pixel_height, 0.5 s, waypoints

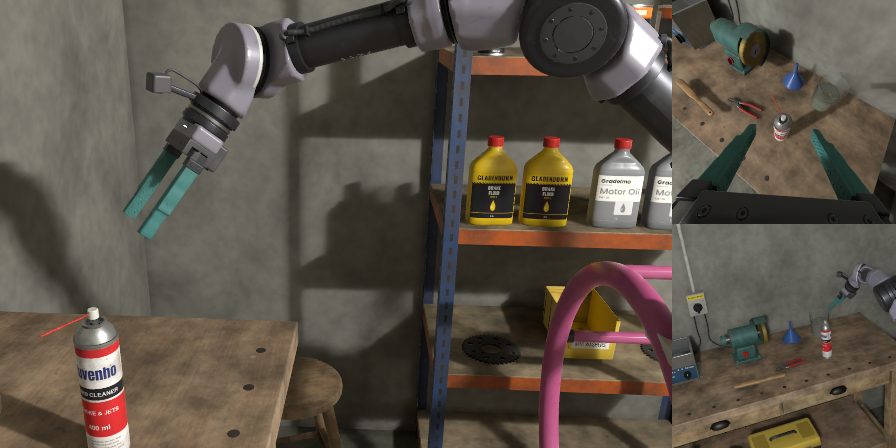R -246 252 765, -55 78 -30, -47 0 88, 80. Camera 587, 0 32 95, 100 -1 0

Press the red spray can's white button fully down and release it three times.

R148210343500500500500
